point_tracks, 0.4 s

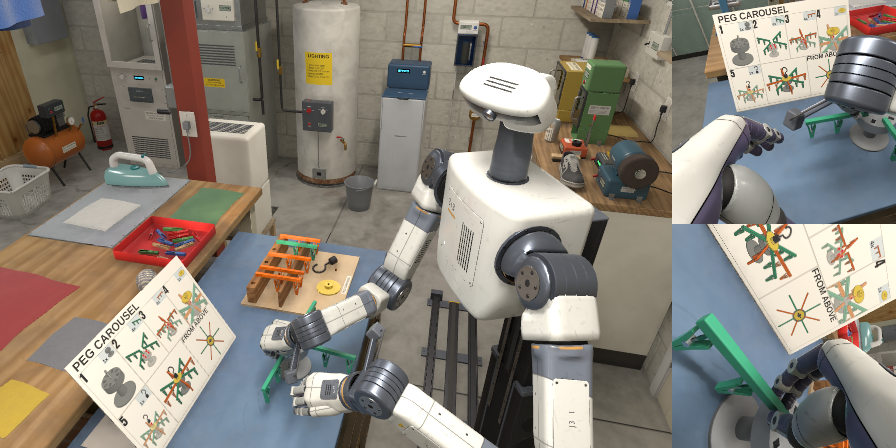R -135 328 1229, 11 54 84, -96 -17 24, 5, tips 15 37 124, 24 57 125, 7 57 125, -10 42 56, -22 42 51. L -13 341 975, 8 50 87, 99 8 -14, 96, tips 15 12 123, 21 -106 124, 4 -106 125, -13 -107 122, -28 -104 102. Base. Camera 1016, 1 -86 -51
0: (271.0, 336.6, 1.129)
1: (286.3, 354.0, 1.226)
2: (277.0, 351.7, 1.232)
3: (0.015, 0.037, 0.124)
4: (0.024, 0.057, 0.125)
5: (0.007, 0.057, 0.125)
6: (-0.010, 0.042, 0.056)
7: (-0.022, 0.042, 0.051)
10: (322.7, 380.1, 0.871)
11: (357.4, 396.7, 0.967)
12: (300.3, 389.3, 0.983)
13: (0.015, 0.012, 0.123)
14: (0.021, -0.106, 0.124)
15: (0.004, -0.106, 0.125)
16: (-0.013, -0.107, 0.122)
17: (-0.028, -0.104, 0.102)
base: (0.000, 0.000, 0.000)

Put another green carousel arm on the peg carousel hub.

0: (271.1, 339.0, 1.133)
1: (285.3, 356.0, 1.230)
2: (277.9, 354.2, 1.235)
3: (0.016, 0.049, 0.120)
4: (0.022, 0.050, 0.123)
5: (0.006, 0.050, 0.122)
6: (-0.011, 0.042, 0.056)
7: (-0.022, 0.041, 0.051)
